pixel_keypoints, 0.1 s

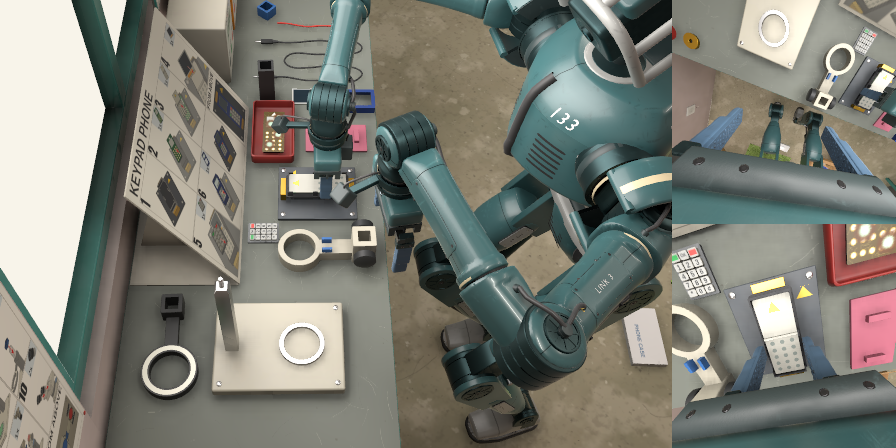R -20 -83 1427, -4 56 83, -2 -83 56, 51. L 81 11 1135, -3 56 82, -18 -81 55, 110. Base. Camera 1177, 3 -56 -82

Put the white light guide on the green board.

R491370500489457499488409501 B500500500
